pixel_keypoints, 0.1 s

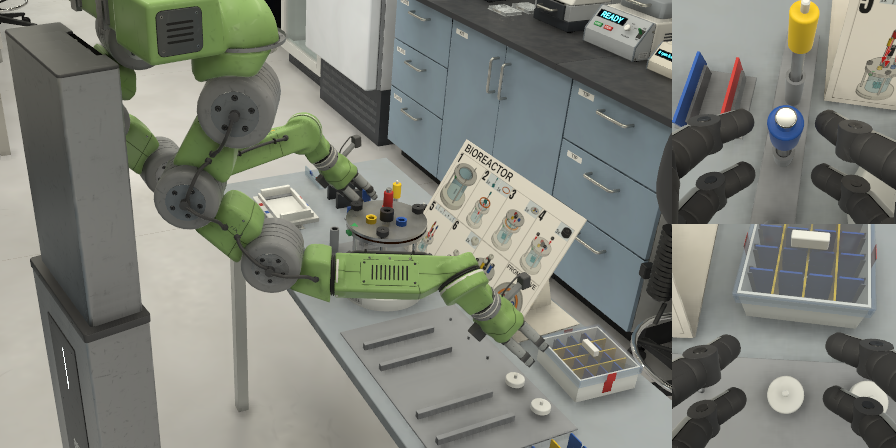R 341 217 1534, 55 51 66, 49 44 -75, 50, tips 19 -33 147, 18 33 147, -18 33 146, -18 -33 147. L 58 -65 1949, 51 51 69, 54 43 -72, 36, tips 19 26 147, 18 -26 147, -18 -26 147, -18 26 147. Base. Camera 1033, 3 -87 -49

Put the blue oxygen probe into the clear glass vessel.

R655632500672660499695689501i500501500m500500500r500500500 L497415500529464501518451498t500497500i500503500m500503500r500498500 B500500500
